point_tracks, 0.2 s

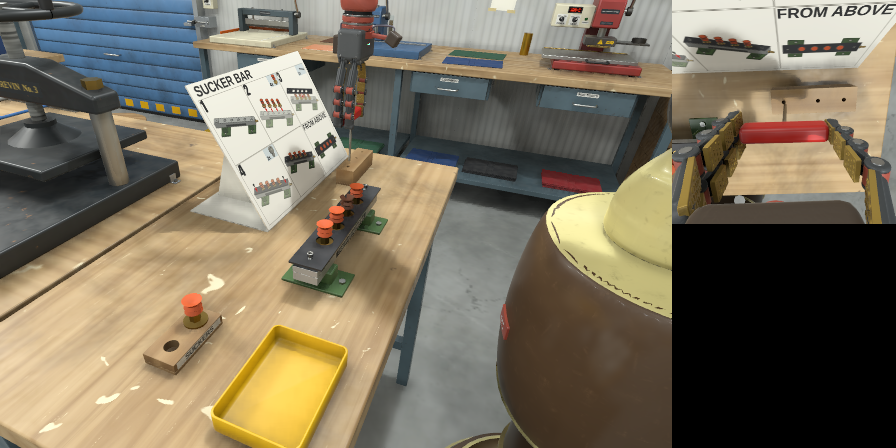R 36 -246 930, -4 86 52, 38 -46 80, 89. Camera 445, 2 -85 -53
0: (354.6, 57.5, 0.868)
1: (342.2, 120.4, 0.887)
2: (359.3, 108.2, 0.974)

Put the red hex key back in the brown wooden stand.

0: (354.7, 59.6, 0.870)
1: (343.5, 121.6, 0.894)
2: (358.3, 110.6, 0.970)
